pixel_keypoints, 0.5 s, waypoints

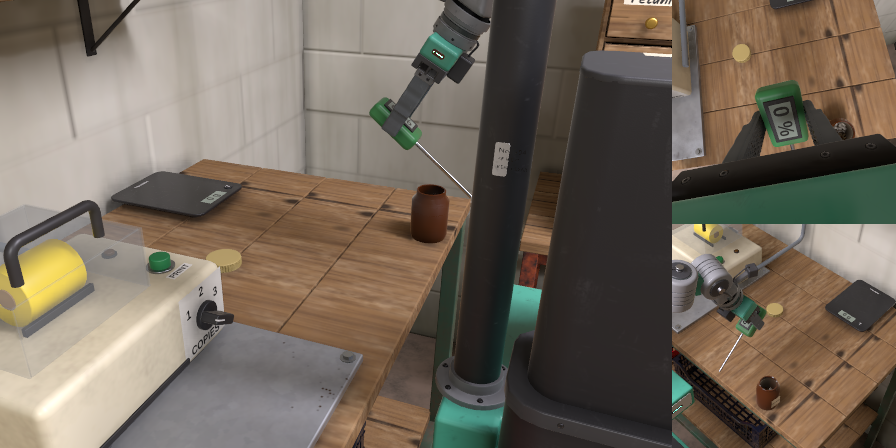R 94 -158 928, -47 70 53, 34 -41 85, 51. Camera 503, 0 -90 -44

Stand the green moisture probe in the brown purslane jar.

R653248526576297544593286528
